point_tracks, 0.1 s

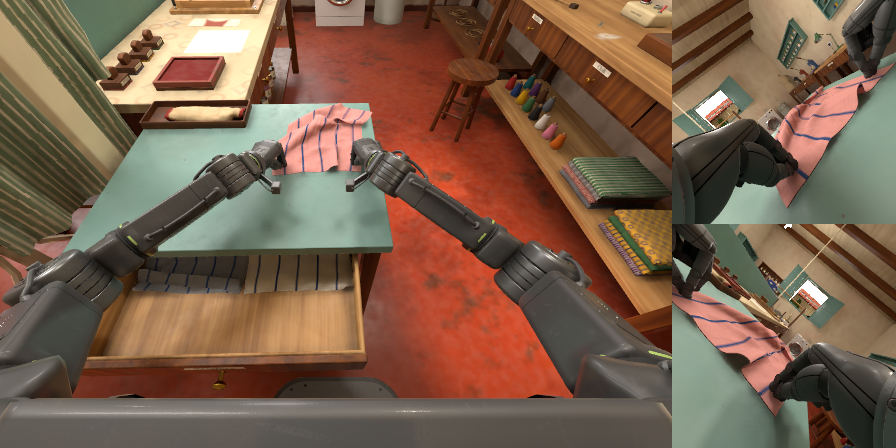R 54 -162 694, -12 13 98, -23 -97 10, 0, tips 13 39 105, 21 41 105, 5 39 106, -9 36 47, -18 35 43. L -142 -158 693, 14 14 98, -26 96 -10, 0, tips 12 -38 103, 20 -39 105, 4 -40 106, -8 -36 47, -19 -35 43. Base. Head 0 54. Camera 1285, 0 -58 -82
0: (366.4, 141.3, 0.576)
1: (356.5, 164.9, 0.693)
2: (354.7, 157.8, 0.695)
3: (0.013, 0.039, 0.105)
4: (0.021, 0.041, 0.105)
5: (0.005, 0.039, 0.106)
6: (-0.009, 0.036, 0.047)
7: (-0.018, 0.035, 0.043)
10: (262.0, 143.0, 0.575)
11: (279.8, 166.5, 0.692)
12: (281.9, 159.3, 0.694)
13: (0.012, -0.038, 0.103)
14: (0.020, -0.039, 0.105)
15: (0.004, -0.040, 0.106)
16: (-0.008, -0.036, 0.047)
17: (-0.019, -0.035, 0.043)
base: (0.000, 0.000, 0.000)
head: (0.000, 0.950)

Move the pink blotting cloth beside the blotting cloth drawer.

0: (365.6, 143.0, 0.573)
1: (356.0, 166.6, 0.690)
2: (354.1, 159.5, 0.693)
3: (0.014, 0.051, 0.101)
4: (0.018, 0.034, 0.102)
5: (0.004, 0.033, 0.103)
10: (259.7, 144.6, 0.574)
11: (277.8, 168.1, 0.691)
12: (280.0, 160.9, 0.693)
13: (0.014, -0.045, 0.100)
14: (0.018, -0.034, 0.102)
15: (0.005, -0.035, 0.103)
16: (-0.009, -0.036, 0.047)
17: (-0.018, -0.035, 0.043)
head: (0.002, 0.950)
